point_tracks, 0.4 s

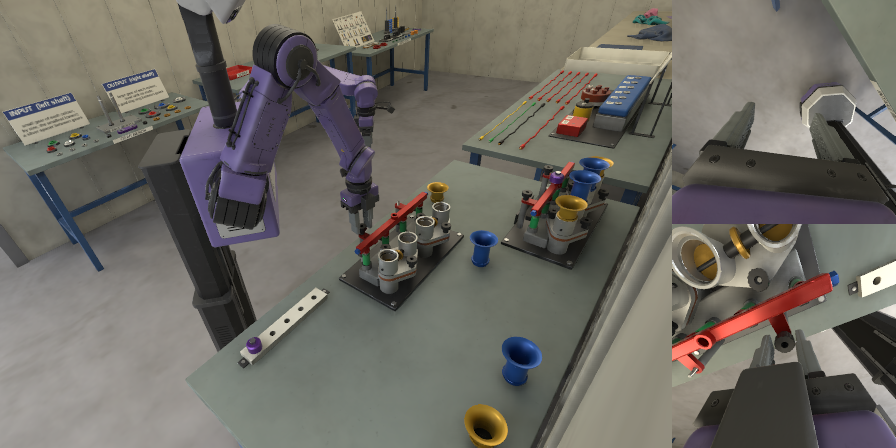R 72 5 1065, 9 81 58, -82 40 -41, 33. L 121 -294 1424, 10 80 59, -12 60 -79, 78. Base. Camera 781, -10 -80 -59
0: (358.3, 187.9, 0.995)
1: (368.1, 220.9, 1.076)
2: (353.3, 228.4, 1.054)
10: (365.5, 113.7, 1.354)
11: (366.3, 150.5, 1.385)
12: (367.8, 139.2, 1.463)
base: (0.000, 0.000, 0.000)

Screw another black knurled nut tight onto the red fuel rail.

0: (358.0, 187.9, 0.995)
1: (359.6, 219.3, 1.087)
2: (361.8, 230.3, 1.044)
10: (365.5, 113.6, 1.353)
11: (366.3, 150.5, 1.385)
12: (367.8, 139.2, 1.463)
